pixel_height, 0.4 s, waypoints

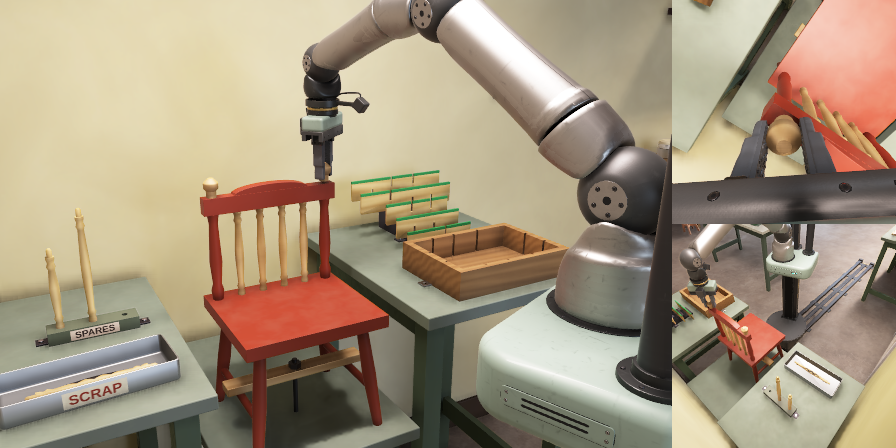R -29 301 1300, 0 100 0, -37 0 -93, 28. Base. Camera 585, 0 30 95, 100 1 0

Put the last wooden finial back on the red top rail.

R322172281500532500472 B499500500
